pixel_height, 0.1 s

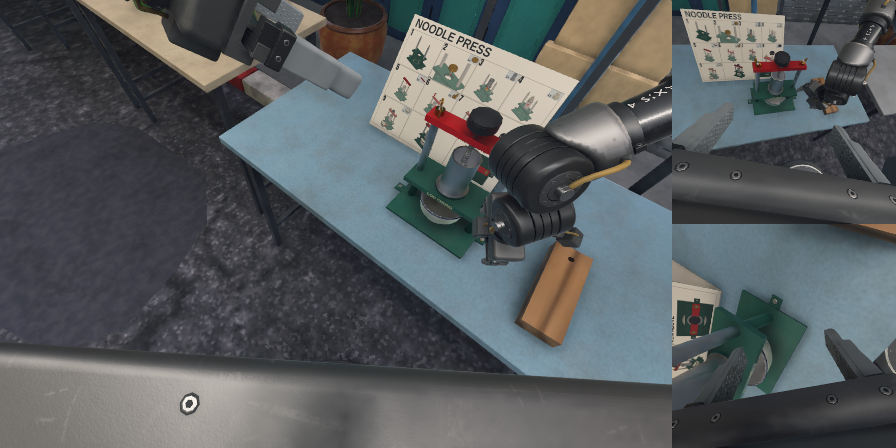R 299 534 299, 20 91 36, -5 37 -93, 90. L -20 157 285, 69 64 34, 45 -2 -89, 110. Base. Camera 669, 0 85 52, 100 0 0

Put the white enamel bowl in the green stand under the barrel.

R514237133497481493500 L313045512500500500500 B500500500
